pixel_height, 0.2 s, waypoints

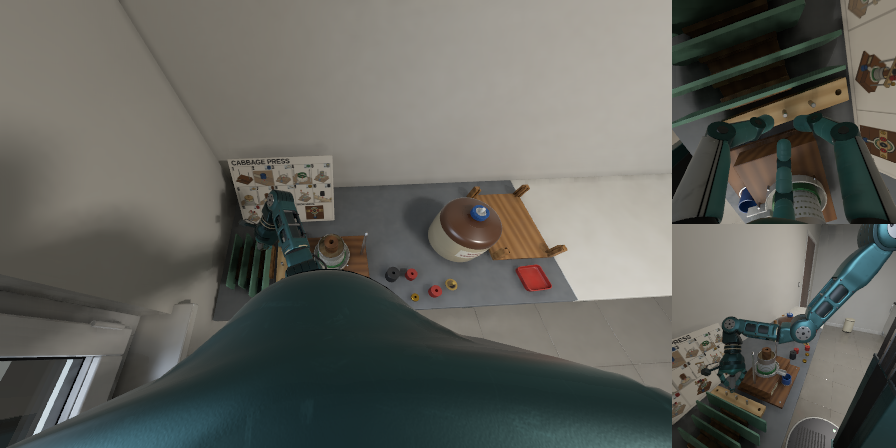R -237 783 367, -8 99 10, 71 -1 71, 28, tips 0 -23 153, 19 11 152, -19 11 152. Base. Camera 913, 0 87 50, 100 0 0

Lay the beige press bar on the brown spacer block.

R279243104500491495502t500499500i501501500m499500500
